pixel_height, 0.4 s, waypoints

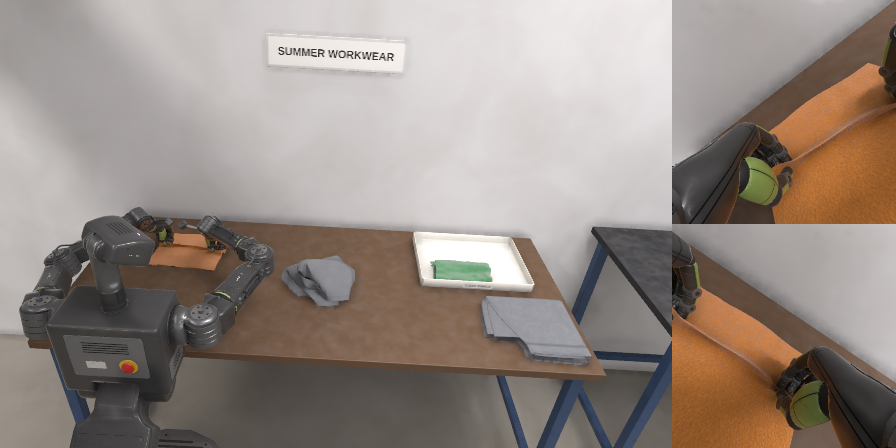R -435 1137 1624, -8 99 7, 9 -6 99, 1, tips 17 46 118, 20 62 124, 4 63 124, -12 64 121, -27 66 109. L -624 1138 1654, 10 99 4, -13 5 -99, 3, tips 17 -45 119, 21 -62 124, 4 -64 123, -12 -64 122, -27 -65 110. Base. Camera 1154, 2 52 85, 100 -5 0

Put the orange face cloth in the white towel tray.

R212250015500500499514t499490505i500501501m500501501r500496500l500497500 L167244014500500500511t498508504i500500501m500500501r500504500l500504500 B500500500
